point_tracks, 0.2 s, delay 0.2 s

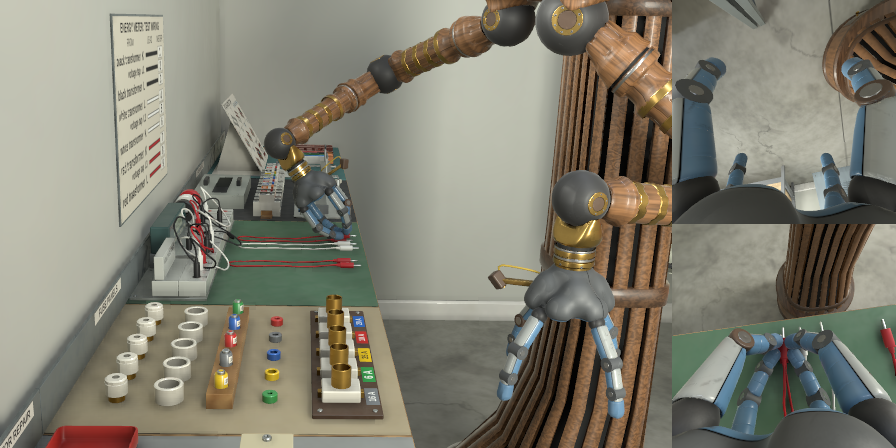R 17 17 2076, 58 80 14, -65 56 -52, 14, tips 0 -16 178, 15 0 177, 2 18 178, -18 -3 177. L 348 235 1212, -3 97 25, -47 -24 85, 195, tips 0 110 179, 110 0 179, 0 -110 179, -110 0 179. Base. Camera 576, 3 -97 -25
0: (315.1, 192.7, 2.059)
1: (345.7, 225.6, 2.084)
2: (337.4, 232.9, 2.067)
3: (0.000, -0.016, 0.178)
4: (0.015, 0.000, 0.177)
5: (0.002, 0.018, 0.178)
6: (-0.018, -0.003, 0.177)
10: (567.9, 301.8, 1.182)
11: (513.4, 348.7, 1.304)
12: (613.7, 404.9, 1.121)
13: (0.000, 0.110, 0.179)
14: (0.110, 0.000, 0.179)
15: (0.000, -0.110, 0.179)
16: (-0.110, 0.000, 0.179)
base: (0.000, 0.000, 0.000)

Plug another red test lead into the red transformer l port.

0: (310.5, 198.0, 2.063)
1: (343.5, 228.6, 2.084)
2: (337.2, 235.1, 2.070)
3: (0.000, -0.013, 0.177)
4: (0.011, 0.000, 0.175)
5: (0.000, 0.012, 0.175)
6: (-0.013, 0.000, 0.175)
10: (568.0, 301.9, 1.182)
11: (513.4, 348.7, 1.304)
12: (613.7, 405.0, 1.121)
